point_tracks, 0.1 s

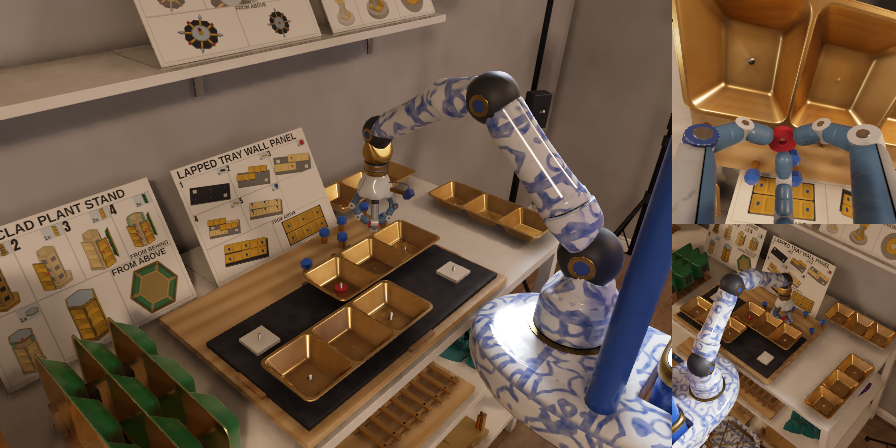R 94 4 1398, -2 86 50, -88 23 -42, 23, tips 0 -21 132, 16 9 132, -17 10 132. Base. Camera 810, 1 -87 -50
0: (374.5, 182.0, 1.338)
1: (379.2, 222.6, 1.407)
2: (364.6, 226.5, 1.389)
3: (0.000, -0.021, 0.132)
4: (0.016, 0.009, 0.132)
5: (-0.017, 0.010, 0.132)
base: (0.000, 0.000, 0.000)

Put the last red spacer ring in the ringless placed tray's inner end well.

0: (377.4, 192.8, 1.286)
1: (379.2, 235.0, 1.353)
2: (370.6, 238.7, 1.338)
3: (0.000, -0.017, 0.130)
4: (0.012, 0.007, 0.130)
5: (-0.013, 0.007, 0.130)
